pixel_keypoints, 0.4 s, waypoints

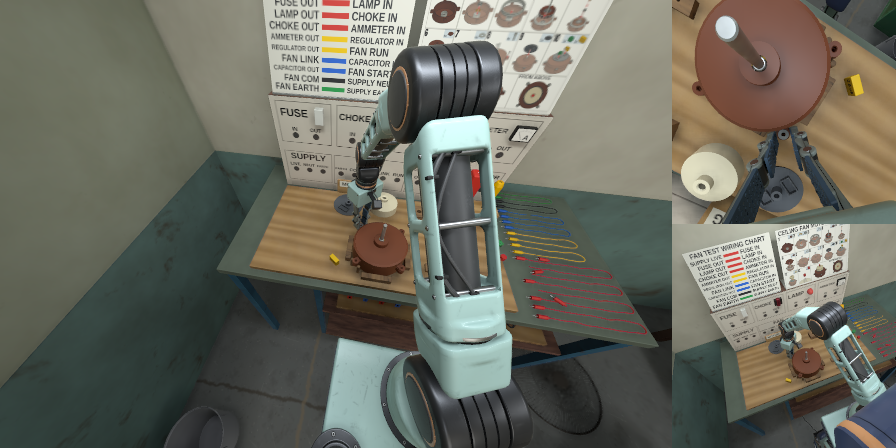R 90 -9 813, 0 63 78, -82 44 -35, 23. Base. Camera 722, 0 -63 -78

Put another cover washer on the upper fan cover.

R531451470531485474522493473 B500500500
